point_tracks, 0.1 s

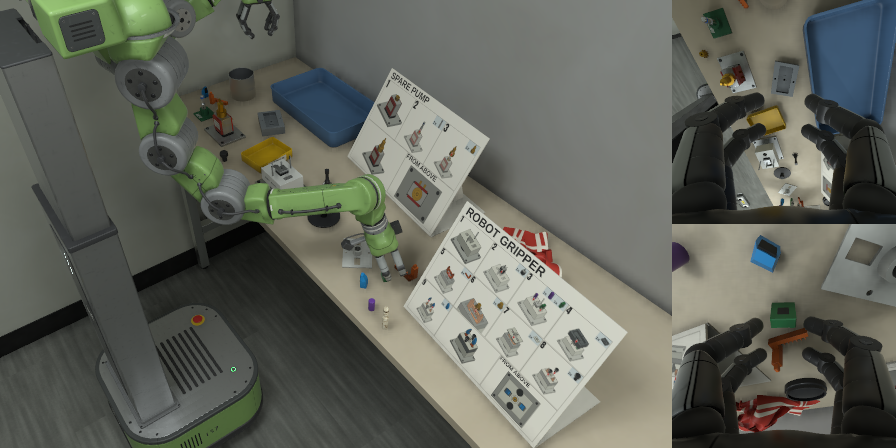R 136 101 1486, 31 66 69, -21 -66 72, 40, tips 18 -28 146, 18 28 147, -18 28 147, -18 -28 147. L -231 -583 1824, 1 74 68, 93 -25 26, 40, tips 18 28 146, 18 -28 146, -18 -28 146, -18 28 147. Base. Camera 1124, -1 -74 -68
0: (378.1, 232.9, 1.403)
1: (394.0, 273.2, 1.464)
2: (387.3, 255.9, 1.507)
3: (0.018, -0.028, 0.146)
4: (0.018, 0.028, 0.147)
5: (-0.018, 0.028, 0.147)
6: (-0.018, -0.028, 0.147)
10: (254.5, -10.5, 1.743)
11: (267.8, 27.6, 1.832)
12: (248.7, 30.9, 1.817)
13: (0.018, 0.028, 0.146)
14: (0.018, -0.028, 0.146)
15: (-0.018, -0.028, 0.146)
16: (-0.018, 0.028, 0.147)
base: (0.000, 0.000, 0.000)

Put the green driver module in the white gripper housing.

0: (377.4, 234.3, 1.406)
1: (393.4, 274.5, 1.467)
2: (386.8, 257.2, 1.510)
4: (0.018, 0.027, 0.147)
10: (254.5, -10.6, 1.743)
11: (267.8, 27.6, 1.832)
12: (248.7, 30.9, 1.817)
13: (0.018, 0.027, 0.146)
16: (-0.018, 0.028, 0.146)
